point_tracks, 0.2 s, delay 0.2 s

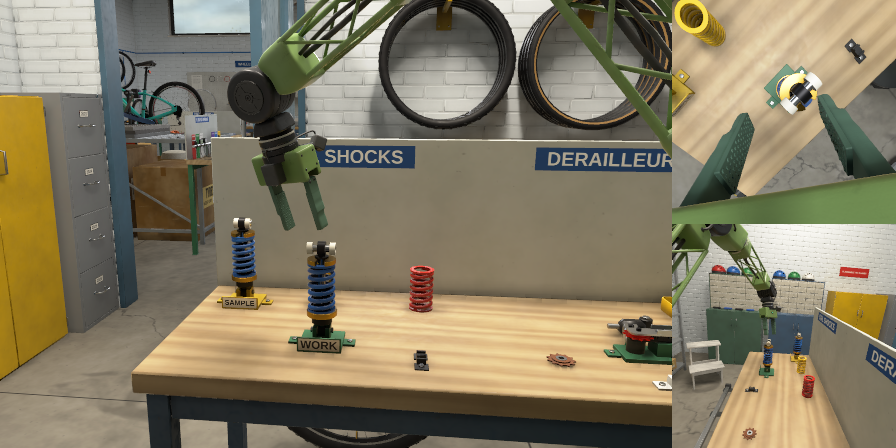R -55 2 967, 28 91 32, 78 -2 -62, 68. Base. Camera 429, 0 -98 -21
0: (283.7, 160.8, 0.929)
1: (286.4, 224.5, 0.994)
2: (323.0, 223.6, 0.940)
base: (0.000, 0.000, 0.000)

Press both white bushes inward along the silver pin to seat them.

0: (302.3, 161.8, 0.930)
1: (290.6, 228.0, 0.981)
2: (335.1, 227.5, 0.947)
